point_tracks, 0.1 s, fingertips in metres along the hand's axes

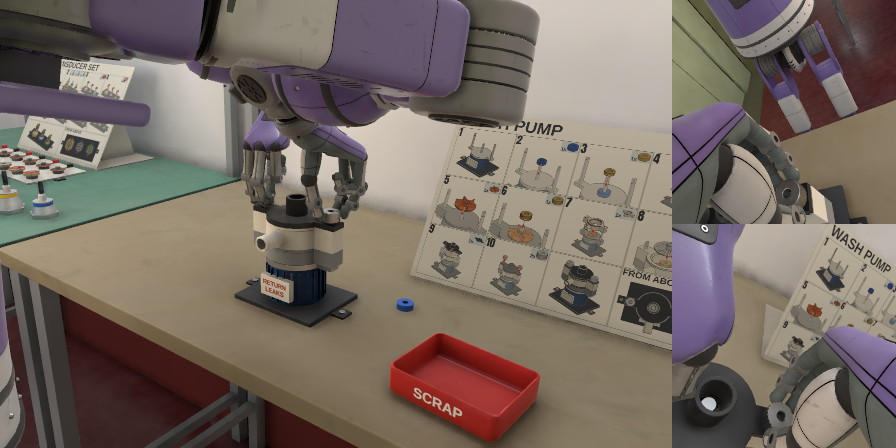R -8 -21 828, -3 94 34, 81 -18 56, 21, tips 15 28 125, 24 64 125, 6 64 125, -10 40 66. L -108 -48 895, -3 94 33, 31 -31 90, 21, tips 15 -27 124, 24 -61 126, 6 -63 126, -10 -40 66. Base. Camera 416, 3 -94 -33
0: (331.6, 122.6, 0.787)
1: (317.6, 210.4, 0.816)
2: (341.2, 205.6, 0.839)
3 thumb: (0.015, 0.028, 0.125)
4 index: (0.024, 0.064, 0.125)
5 middle: (0.006, 0.064, 0.125)
6 ring: (-0.010, 0.040, 0.066)
10: (262.7, 112.0, 0.855)
11: (269.3, 188.1, 0.914)
12: (258.1, 195.1, 0.877)
13 thumb: (0.015, -0.027, 0.124)
14 index: (0.024, -0.061, 0.126)
15 middle: (0.006, -0.063, 0.126)
16 ring: (-0.010, -0.040, 0.066)
base: (0.000, 0.000, 0.000)

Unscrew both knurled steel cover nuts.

0: (331.6, 122.7, 0.787)
1: (319.2, 211.1, 0.814)
2: (339.4, 205.3, 0.841)
3 thumb: (0.015, 0.030, 0.125)
4 index: (0.024, 0.065, 0.125)
5 middle: (0.007, 0.064, 0.125)
6 ring: (-0.010, 0.040, 0.065)
10: (263.3, 112.7, 0.856)
11: (266.6, 189.9, 0.908)
12: (262.2, 194.4, 0.885)
13 thumb: (0.016, -0.036, 0.122)
14 index: (0.023, -0.059, 0.125)
15 middle: (0.006, -0.062, 0.125)
16 ring: (-0.010, -0.041, 0.065)
